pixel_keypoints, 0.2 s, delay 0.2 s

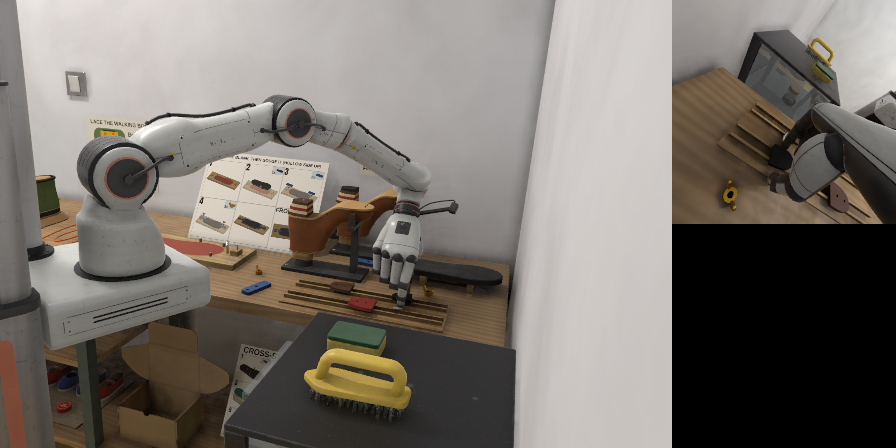R 167 173 1359, -5 96 29, -28 26 -92, 30, tips 22 31 176, 22 102 178, 9 62 105, -14 57 94, -30 56 84. Base. Camera 577, 5 -96 -29

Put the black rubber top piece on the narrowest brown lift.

R570535500568598497564608502t500506500i500494500m500500500r499500500l500500500
